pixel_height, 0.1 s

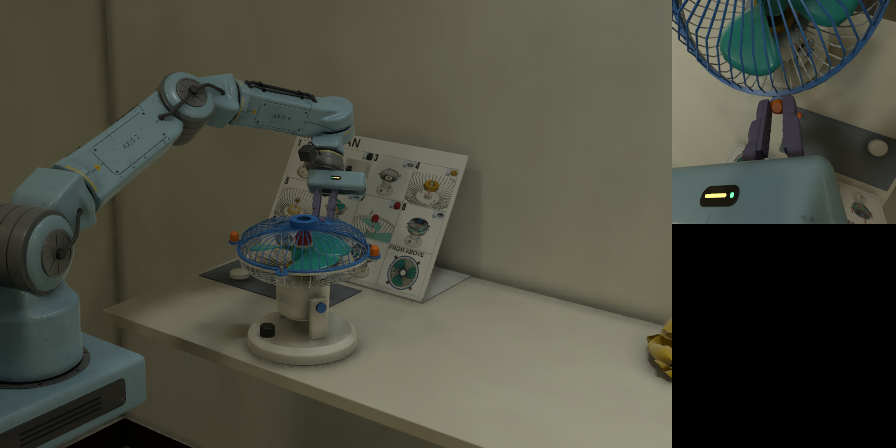R -20 543 1748, -10 78 -62, -99 0 15, 14. Camera 735, 1 30 95, 100 -2 0

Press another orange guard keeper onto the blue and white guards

R319216193500500500486
